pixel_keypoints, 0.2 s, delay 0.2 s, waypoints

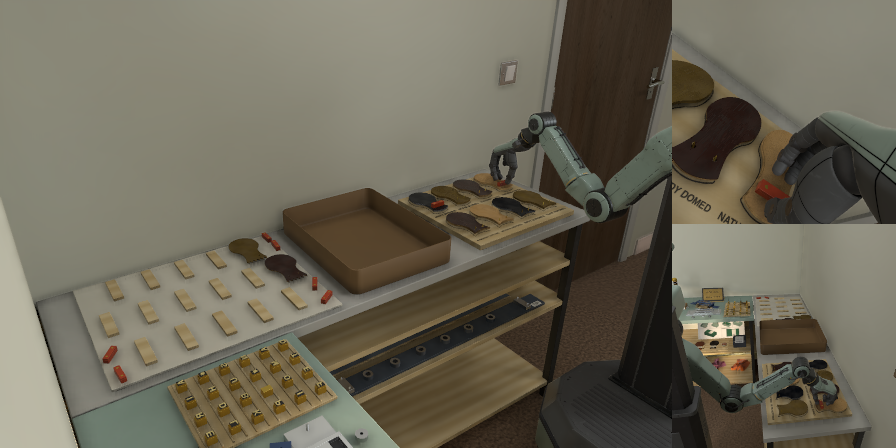R 602 -168 2105, 2 89 45, -51 -38 77, 29, tips 20 31 149, 31 79 150, 8 79 150, -13 50 75. Base. Camera 879, -2 -89 -45

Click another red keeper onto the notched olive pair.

R669374495668423497661419493t500501500i500501500m500501500r500500504 B500500500
